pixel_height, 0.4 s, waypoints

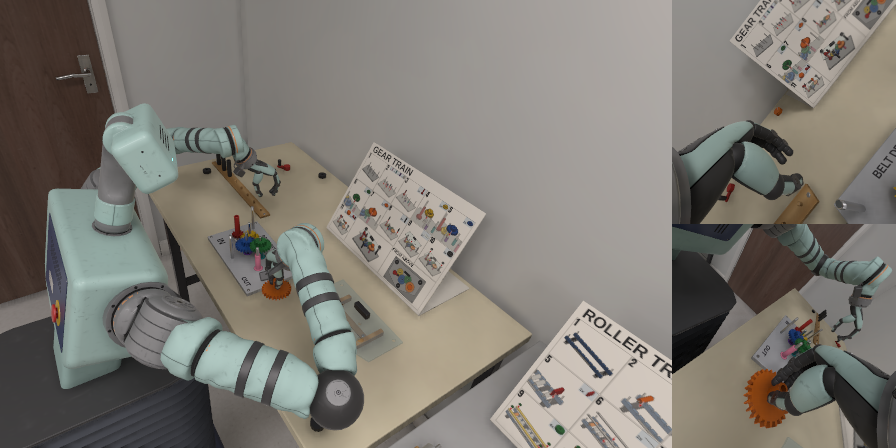R -89 705 728, 0 100 -1, -48 1 88, 7, tips 14 30 104, 20 49 105, 5 50 105. L -159 688 1086, -1 100 2, -88 0 -48, 24, tips 13 -22 104, 20 -60 106, 5 -58 105. Base. Camera 807, 4 59 81, 100 -7 0

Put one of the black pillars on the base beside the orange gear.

R260241127501491500493t500512496i499494498m500493497 L262171119498504499505t500504501i500500499m500498501 B500500500
